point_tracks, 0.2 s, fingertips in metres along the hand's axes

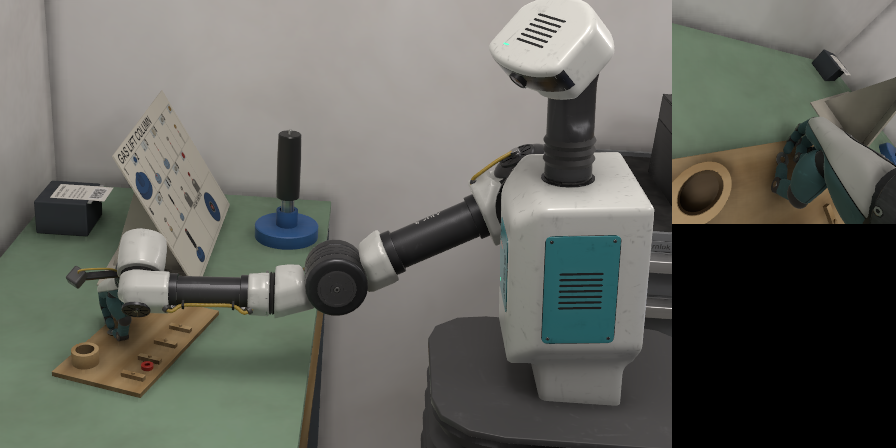R -381 191 1707, -6 91 40, -50 -38 78, 7, tips 18 31 107, 18 62 108, 6 43 68, -10 40 61, -21 40 55. Base. Camera 1692, 5 -91 -41
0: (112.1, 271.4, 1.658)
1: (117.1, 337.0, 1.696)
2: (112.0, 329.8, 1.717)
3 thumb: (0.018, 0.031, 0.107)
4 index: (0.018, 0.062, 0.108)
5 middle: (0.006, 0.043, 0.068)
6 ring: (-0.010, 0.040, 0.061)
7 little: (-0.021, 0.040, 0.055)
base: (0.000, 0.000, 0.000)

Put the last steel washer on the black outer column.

0: (112.3, 272.9, 1.659)
1: (116.9, 337.6, 1.700)
2: (113.1, 332.2, 1.715)
3 thumb: (0.018, 0.036, 0.104)
4 index: (0.019, 0.056, 0.105)
5 middle: (0.006, 0.043, 0.065)
6 ring: (-0.010, 0.041, 0.058)
7 little: (-0.021, 0.041, 0.053)
